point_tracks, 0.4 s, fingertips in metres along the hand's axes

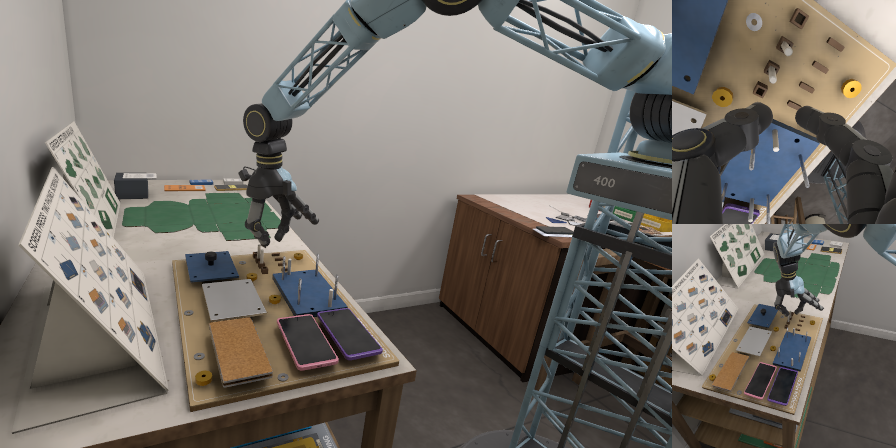R -159 28 1009, -3 92 39, 63 -28 72, 21, tips 0 -23 176, 30 123 159, 0 21 179, -30 124 157. Camera 472, 9 -94 -32
0: (269.5, 188.1, 0.962)
1: (264.8, 236.7, 0.994)
2: (277.1, 231.8, 1.023)
3 thumb: (0.000, -0.023, 0.176)
4 index: (0.030, 0.123, 0.159)
5 middle: (0.000, 0.021, 0.179)
6 ring: (-0.030, 0.124, 0.157)

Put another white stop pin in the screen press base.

0: (258.6, 187.8, 1.002)
1: (254.2, 234.7, 1.032)
2: (265.1, 229.5, 1.065)
4 index: (0.030, 0.124, 0.157)
